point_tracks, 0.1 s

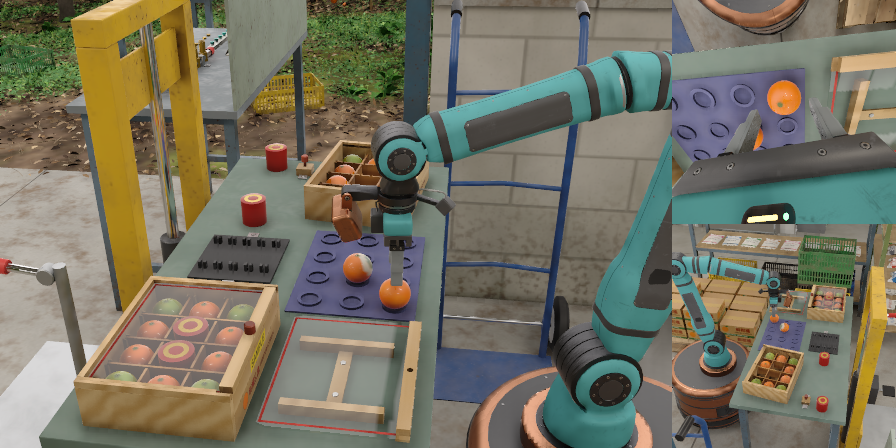R 107 78 1332, 2 89 46, -3 46 -89, 68. Base. Camera 1570, -2 -89 -46
0: (396.0, 206.5, 1.277)
1: (393.6, 254.4, 1.371)
2: (395.8, 279.5, 1.293)
base: (0.000, 0.000, 0.000)

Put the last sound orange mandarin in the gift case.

0: (395.2, 217.8, 1.287)
1: (392.9, 264.6, 1.381)
2: (395.1, 290.1, 1.303)
